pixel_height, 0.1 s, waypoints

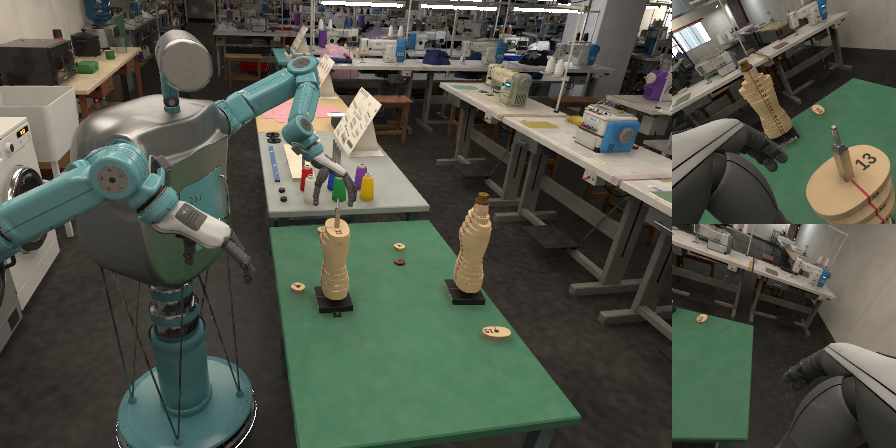R -179 443 691, 9 95 30, 95 0 -30, 96, tips 15 -11 123, 21 103 125, 4 104 125. L 18 567 1239, 1 95 -31, -100 0 -5, 82, tips 15 2 124, 21 -95 126, 4 -96 125. Base. Camera 866, 2 46 89, 100 -4 0

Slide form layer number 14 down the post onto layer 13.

R218265422500501500500t500499500i500501499m500500500 L329185326500528500491t500495500i500503500m500505500 B500500500
